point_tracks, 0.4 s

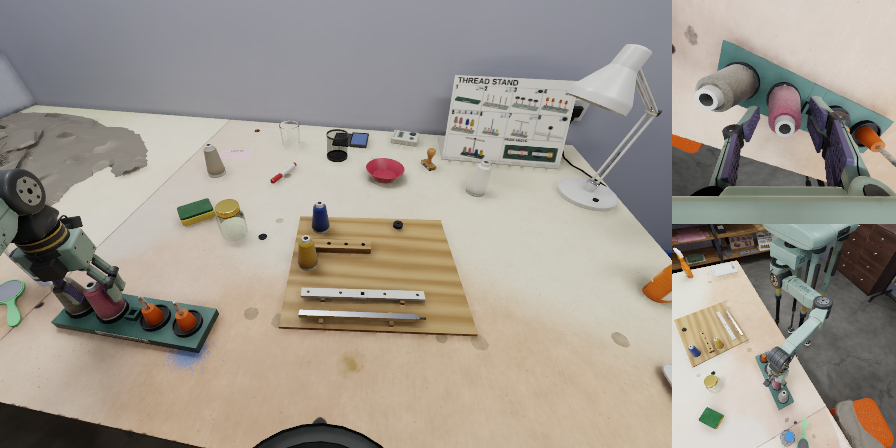R -480 137 595, 0 73 68, 97 -17 18, 62. Base. Camera 1347, 0 -74 -67
0: (56.8, 251.3, 0.513)
1: (72.1, 295.6, 0.588)
2: (117.6, 287.1, 0.602)
base: (0.000, 0.000, 0.000)

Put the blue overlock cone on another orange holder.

0: (48.3, 241.6, 0.497)
1: (65.1, 288.4, 0.572)
2: (112.1, 279.8, 0.586)
